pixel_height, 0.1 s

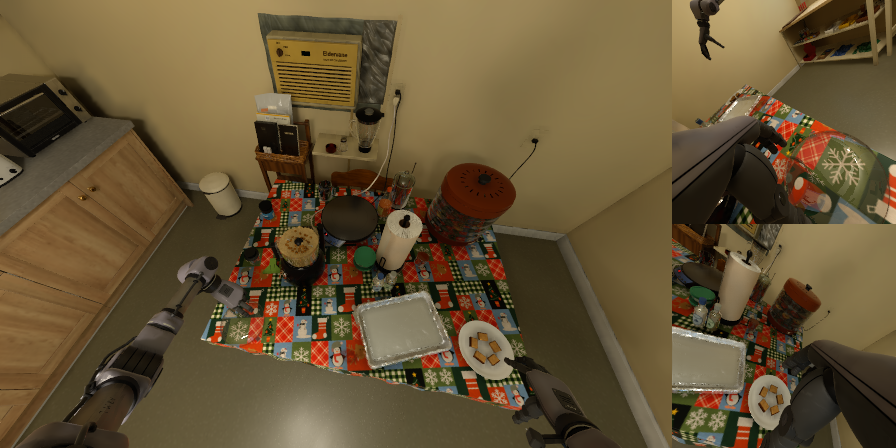R 431 669 -16, 0 100 0, 34 0 94, 96, tips 15 -12 123, 26 105 124, 5 106 125, -16 106 122, -40 102 103. L -380 892 236, 0 100 0, -91 1 42, 91, tips 15 6 124, 25 -100 125, 5 -100 125, -11 -40 66, -27 -37 59. Base. Head 20 55. Camera 995, 0 82 57, 100 0 0

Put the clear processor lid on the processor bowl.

R514388326 L238306087500500500499t500499500i500501500m500501500r500500500l500500499 B500500500 E500500
